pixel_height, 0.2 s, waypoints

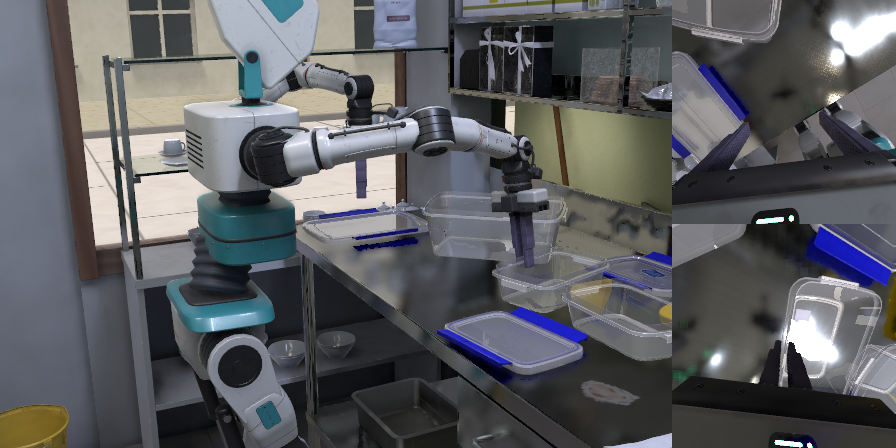R 419 527 1642, 10 99 -13, 60 -16 -79, 12. L 56 399 1913, 1 100 1, -5 1 -100, 128. Camera 592, -1 25 97, 100 3 0

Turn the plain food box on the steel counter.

R524261065500500500528 L361187193
